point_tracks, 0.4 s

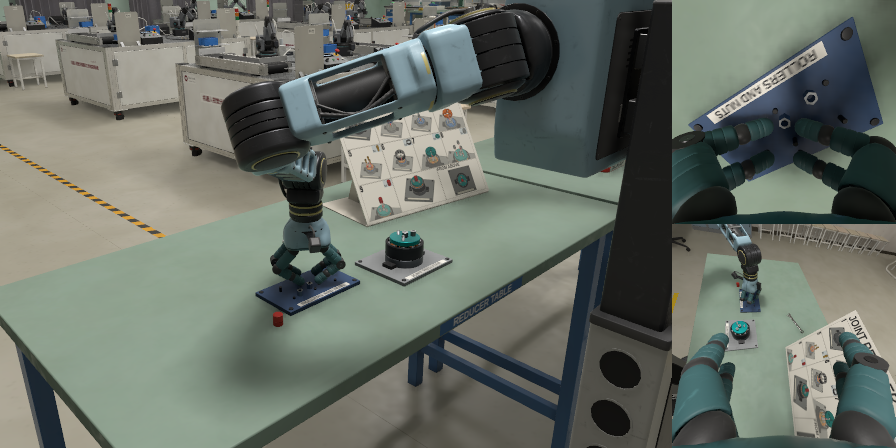R 261 -322 1287, -75 65 -8, -51 -50 70, 112, tips 19 -66 131, 19 66 131, -19 66 131, -19 -66 131. L -52 111 1121, 1 93 37, -98 9 -19, 18, tips 19 17 109, 19 -17 109, -19 -17 109, -19 17 109. Base. Camera 525, -1 -93 -37
0: (498.3, 36.8, 1.296)
1: (478.0, 82.8, 1.241)
2: (437.8, 62.5, 1.333)
3: (0.019, -0.066, 0.131)
4: (0.019, 0.066, 0.131)
5: (-0.019, 0.066, 0.131)
6: (-0.019, -0.066, 0.131)
10: (305.3, 223.0, 1.077)
11: (297.2, 284.0, 1.118)
12: (317.1, 281.8, 1.125)
13: (0.019, 0.017, 0.109)
14: (0.019, -0.017, 0.109)
15: (-0.019, -0.017, 0.109)
16: (-0.019, 0.017, 0.109)
base: (0.000, 0.000, 0.000)

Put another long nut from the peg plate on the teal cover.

10: (305.5, 226.1, 1.078)
11: (299.0, 286.7, 1.120)
12: (315.2, 285.0, 1.126)
13: (0.019, 0.012, 0.109)
14: (0.019, -0.012, 0.109)
15: (-0.019, -0.012, 0.109)
16: (-0.019, 0.012, 0.109)
